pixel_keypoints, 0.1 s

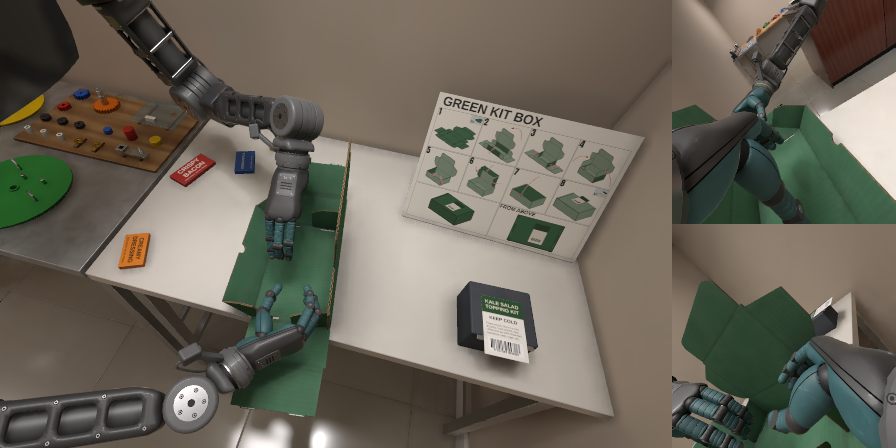R -79 122 598, 11 -69 71, 99 11 -5, 38, tips 15 21 124, 21 73 126, 4 74 126, -12 73 121. L -109 14 677, -6 62 78, 14 -77 62, 96, tips 15 11 123, 21 -104 125, 4 -104 125, -12 -105 121. Base. Camera 1455, 7 -61 -79

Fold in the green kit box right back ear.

R439698505438598504472603504t500500500i500500500m500499499r499499500 L403461468423488474402558474t500499500i500500500m499500500r500499500 B500500500
